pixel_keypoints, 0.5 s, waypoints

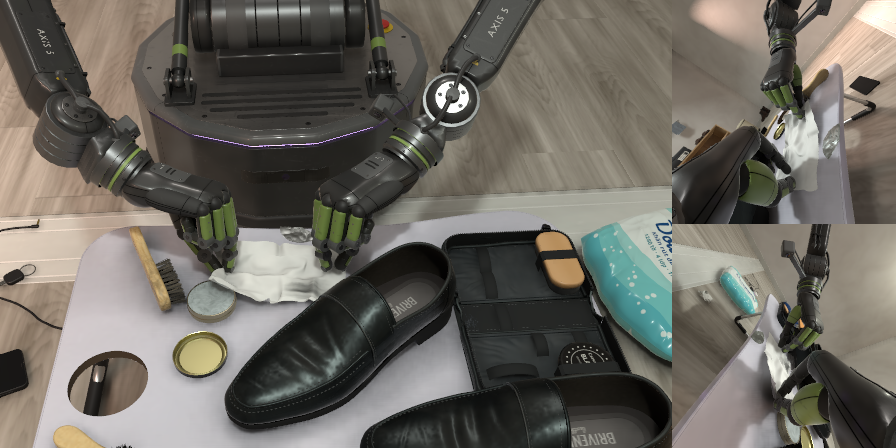R -136 46 846, 27 92 30, 96 -23 -17, 0, tips 14 42 124, 16 55 126, 6 45 63, -10 43 56, -22 42 51. L -1 42 852, -20 93 31, 82 -1 57, 0, tips 15 -38 124, 16 -56 126, 6 -44 75, -10 -40 66, -22 -39 60. Camera 883, 0 -74 -67

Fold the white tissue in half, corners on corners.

R346414500370561500389555499t502518493i503482492m500500500r500500500l501499501 L518410501507553504490555501t501504501i500499500m500500499r500500500l500500500
